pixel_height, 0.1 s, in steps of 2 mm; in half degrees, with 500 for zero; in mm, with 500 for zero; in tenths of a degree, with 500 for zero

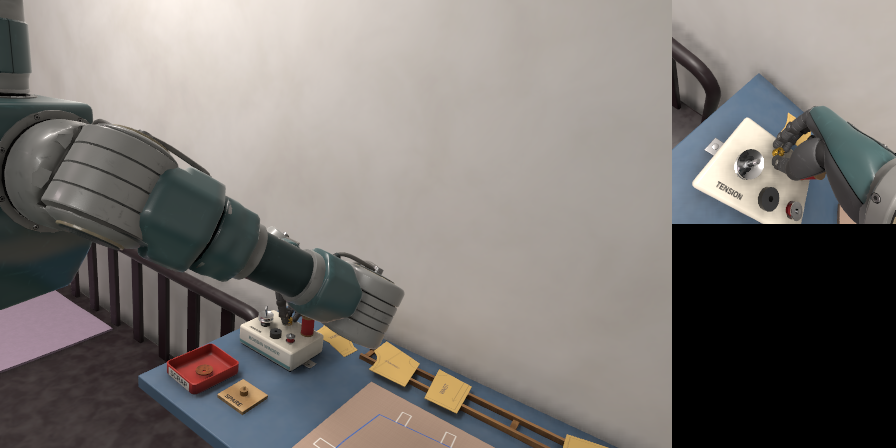R -51 521 938, 1 100 0, 54 0 84, 9, tips 15 32 125, 24 55 126, 7 57 126, -10 40 66, -22 39 59. Base. Camera 1471, 3 29 96, 99 -11 0

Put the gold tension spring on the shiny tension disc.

R289316475500500500491t500508498i499499498m500499498r500500497l501500497 B500500500
